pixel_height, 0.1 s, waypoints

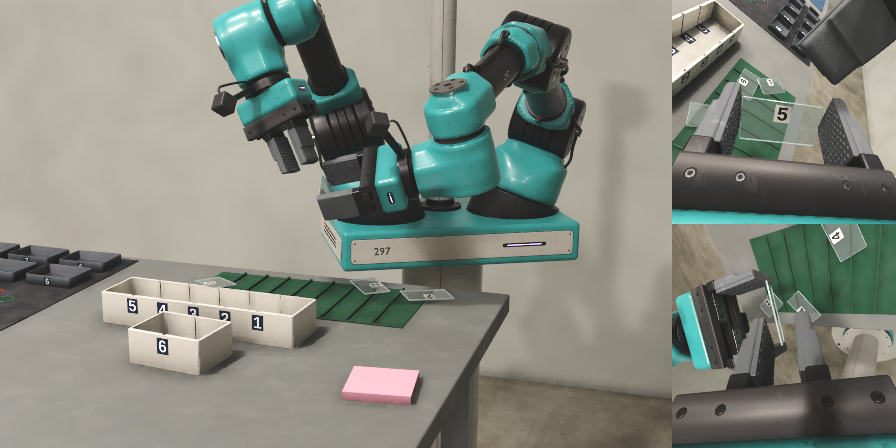R -54 245 1381, 37 88 -30, -81 47 36, 22. L -7 283 1365, -96 23 19, 8 -40 91, 69. Camera 445, 0 24 97, 100 0 0

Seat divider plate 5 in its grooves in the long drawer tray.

R305161198503499497500 L331181172499509511495
